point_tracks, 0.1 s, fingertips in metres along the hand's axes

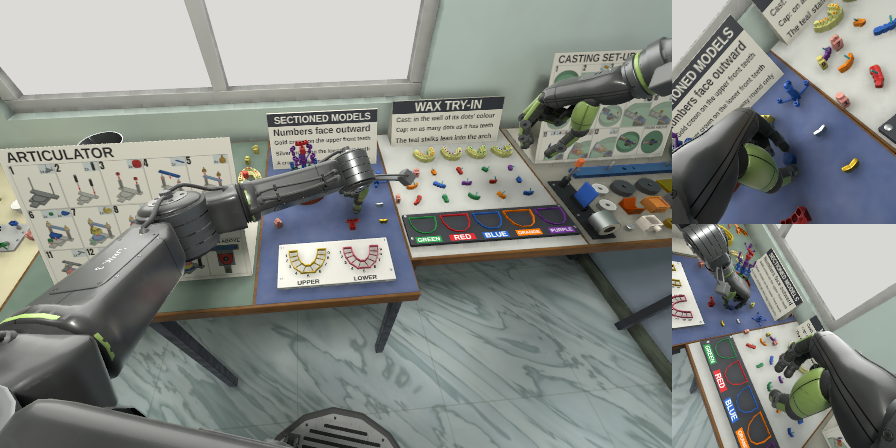R 352 -136 511, 0 63 77, -66 -58 47, 23, tips 15 28 124, 24 66 125, 6 66 125, -10 40 66, -22 40 59. L 53 -51 747, 0 64 77, -6 77 -63, 10, tips 15 -30 124, 15 -65 126, 6 -44 74, -10 -40 66, -21 -39 60. Base. Camera 559, 0 -64 -77
0: (584.4, 72.7, 0.418)
1: (551.6, 149.9, 0.501)
2: (526.8, 138.5, 0.521)
3 thumb: (0.015, 0.028, 0.124)
4 index: (0.024, 0.066, 0.125)
5 middle: (0.006, 0.066, 0.125)
6 ring: (-0.010, 0.040, 0.066)
7 little: (-0.022, 0.040, 0.059)
10: (358.9, 165.6, 0.654)
11: (355.8, 207.3, 0.737)
12: (355.9, 198.7, 0.756)
13 thumb: (0.015, -0.030, 0.124)
14 index: (0.015, -0.065, 0.126)
15 middle: (0.006, -0.044, 0.074)
16 ring: (-0.010, -0.040, 0.066)
17 little: (-0.021, -0.039, 0.060)
base: (0.000, 0.000, 0.000)

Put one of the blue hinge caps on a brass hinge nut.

0: (584.3, 72.7, 0.418)
1: (551.7, 149.9, 0.501)
2: (526.7, 138.5, 0.522)
7 little: (-0.021, 0.040, 0.059)
10: (358.9, 166.2, 0.655)
11: (355.7, 207.0, 0.740)
12: (355.9, 200.4, 0.755)
13 thumb: (0.015, -0.034, 0.124)
14 index: (0.016, -0.059, 0.126)
15 middle: (0.006, -0.044, 0.075)
